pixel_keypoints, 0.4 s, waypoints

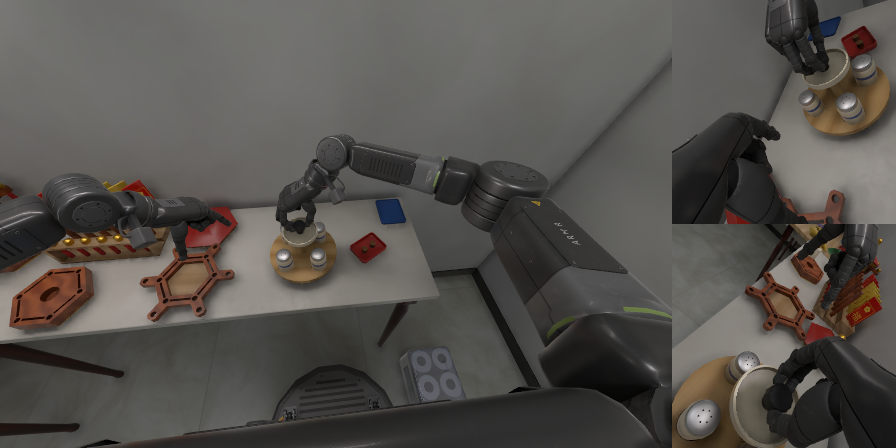R -96 1 626, 0 63 78, -98 14 -11, 24, tips 14 27 124, 24 67 125, 6 67 124, -10 40 62, -21 40 56. L -299 33 553, 0 63 78, -59 62 -51, 72, tips 15 12 123, 16 -106 124, 7 -44 74, -10 -40 66, -22 -39 60. Base. Head -6 50. Camera 654, 0 -63 -78

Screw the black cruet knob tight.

R456448499467501489458496509t503512497i499494498m500494499r500500497l500500498 L345466501354538504386502498t500499500i499500500m500500500r500500499l501499499 B500500500 E500499
